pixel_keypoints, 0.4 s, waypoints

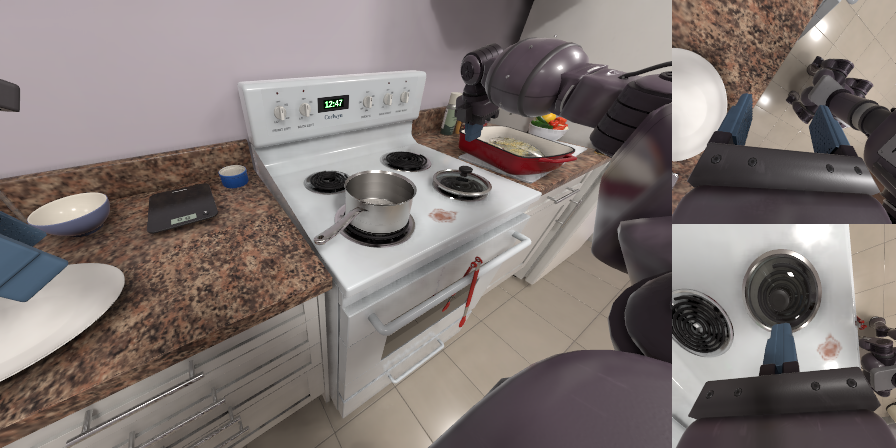R 390 -254 674, 28 69 67, 37 57 -73, 0. L -283 30 213, 26 57 78, 83 29 -48, 72. Camera 1307, 0 -79 -61

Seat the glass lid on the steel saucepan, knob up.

R639324560627380573643390532 L062386510
